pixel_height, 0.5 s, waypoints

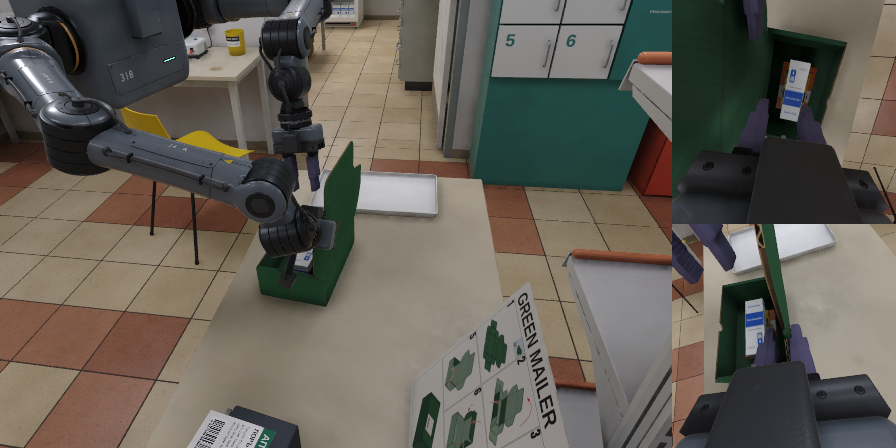R -42 532 729, 24 58 78, 96 0 -29, 18. L -83 487 837, 8 97 -25, -95 15 28, 37. Base. Camera 722, -2 58 82, 100 3 0

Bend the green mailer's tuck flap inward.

R323230190500500500483 L317145335500499486463 B500500500
